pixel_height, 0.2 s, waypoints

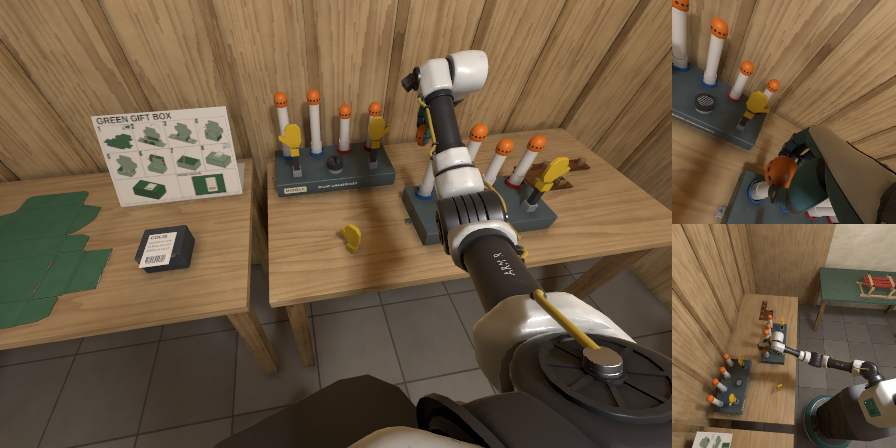R 239 419 698, 0 100 0, 2 0 100, 37, tips 15 20 124, 21 73 125, 4 72 125, -12 67 122, -28 69 109. Base. Head -25 48. Camera 721, 0 75 66, 100 0 0

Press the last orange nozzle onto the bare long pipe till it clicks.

R444122324500508500486t501512498i500495499m500496499r500500500l500500500 B500500500
